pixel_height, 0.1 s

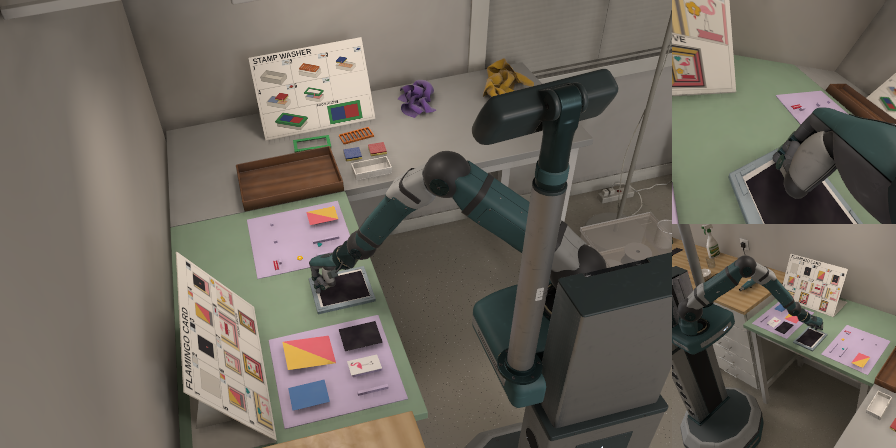R -164 1334 1223, -20 96 -18, -68 0 73, 0, tips 21 44 80, 17 47 124, 6 44 75. Base. Camera 1360, -6 67 74, 100 9 0

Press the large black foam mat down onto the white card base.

R320287033500500500501t500500500i500502500m500500500 B500500500
